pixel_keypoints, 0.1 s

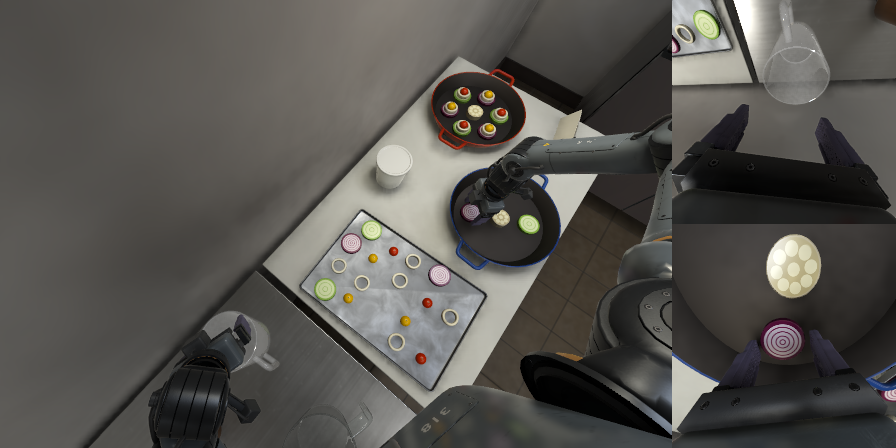R 427 -42 939, 0 37 93, 8 93 -36, 70. L -219 216 562, -24 1 97, -82 54 -21, 94. Base. Head -35 69. Camera 1893, 0 -37 -93

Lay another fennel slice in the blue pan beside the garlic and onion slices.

R651450462628458467636498466 L371715500 B500500500 E501500
